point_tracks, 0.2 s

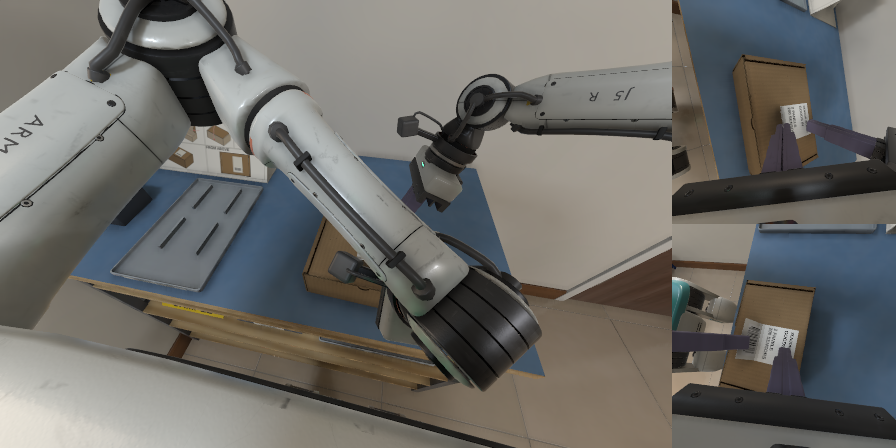R 109 15 466, -37 68 63, 16 -63 76, 0. L 82 72 413, -3 2 100, 19 -98 2, 0. Base. Head 12 50. Camera 477, 0 -64 -77
0: (423.0, 184.5, 0.390)
1: (387.5, 233.2, 0.458)
2: (387.3, 226.9, 0.474)
10: (400.4, 276.5, 0.293)
11: (380.4, 256.7, 0.413)
12: (378.4, 267.5, 0.413)
base: (0.000, 0.000, 0.000)
head: (0.210, 0.874)

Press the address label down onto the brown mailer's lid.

0: (415.5, 190.3, 0.399)
1: (381.5, 236.8, 0.468)
2: (381.6, 230.6, 0.483)
10: (400.4, 276.5, 0.293)
11: (380.4, 256.8, 0.413)
12: (378.4, 267.5, 0.412)
